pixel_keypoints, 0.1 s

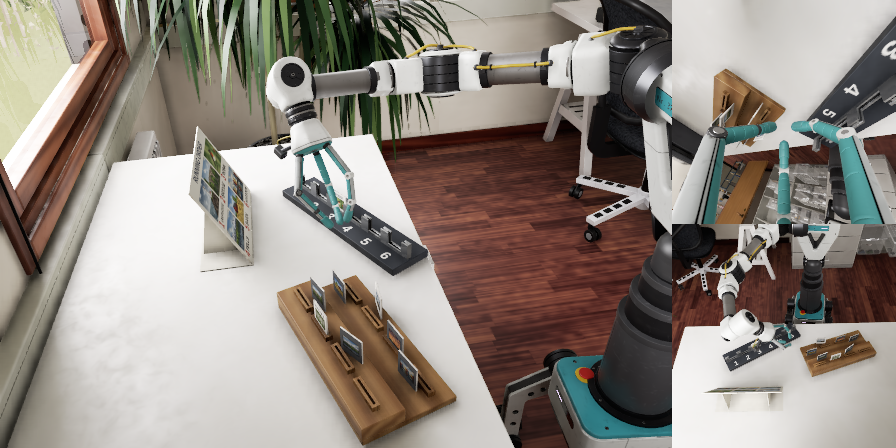R 5 -9 1119, 34 94 3, 86 -32 41, 26, tips 0 -19 200, 17 10 200, -16 10 200. Camera 744, -5 -82 -57

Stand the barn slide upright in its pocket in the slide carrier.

R481436456489531452513518453t500500500i500500500m500500500
